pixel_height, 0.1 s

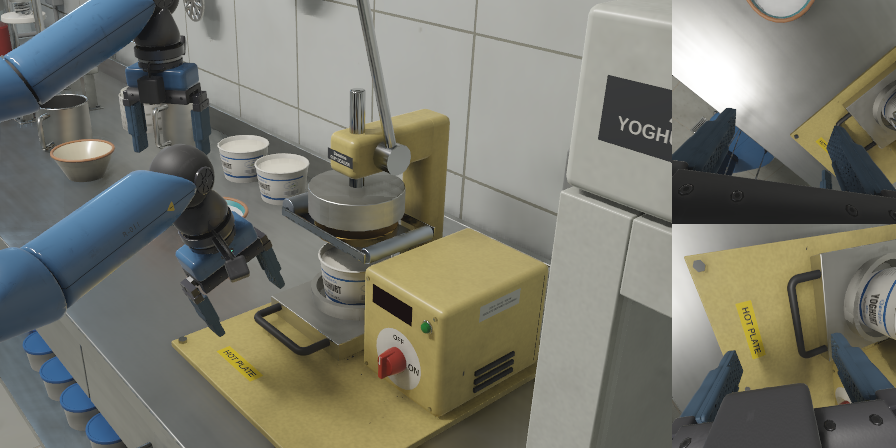R -124 552 902, 25 93 27, 73 -37 57, 94. L -249 404 1108, 2 100 1, 96 -2 -29, 94. Camera 652, 0 44 90, 100 0 0

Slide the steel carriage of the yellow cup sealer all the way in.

R223299111500501500500 L170144248500500500500
